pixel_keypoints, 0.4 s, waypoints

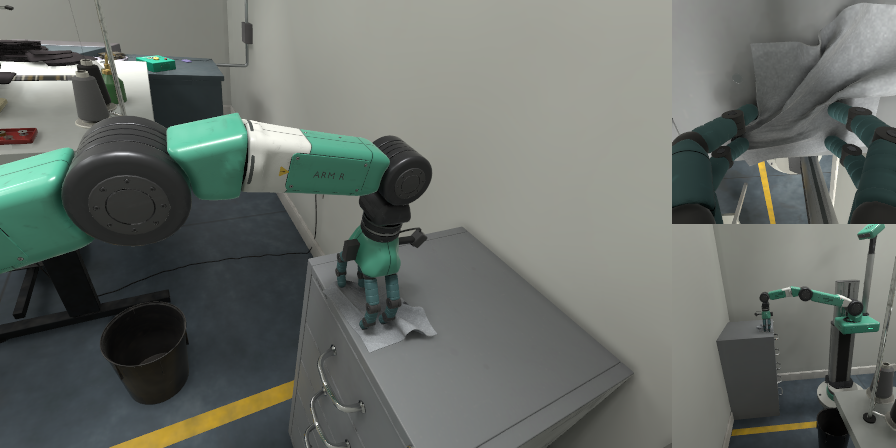R 45 130 596, -14 80 58, 37 58 -72, 65, tips 18 -32 147, 18 49 146, -18 49 146, -18 -45 146. Camera 1239, 13 -80 -58

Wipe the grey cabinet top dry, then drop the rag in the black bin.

R537542516515595506532641521t500504500i500492501m500492501r500507501
